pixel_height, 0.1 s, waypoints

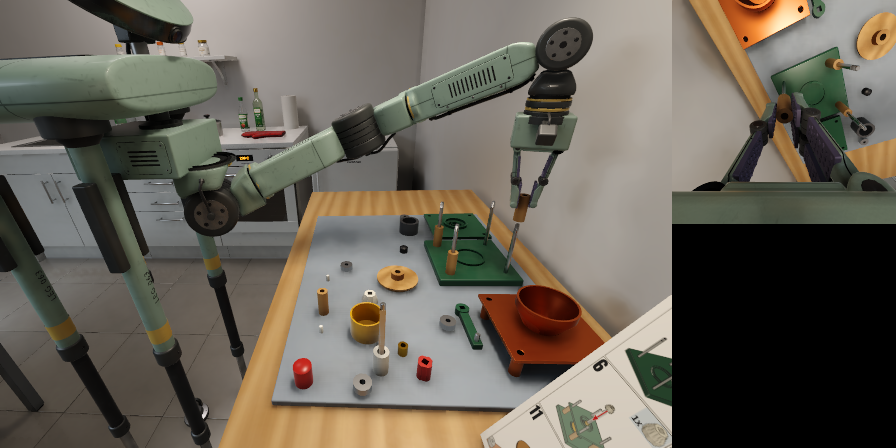R 346 225 537, 0 100 0, -89 0 45, 18. Base. Camera 429, -2 45 89, 100 4 0

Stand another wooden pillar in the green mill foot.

R523199196500499500491 B500500500
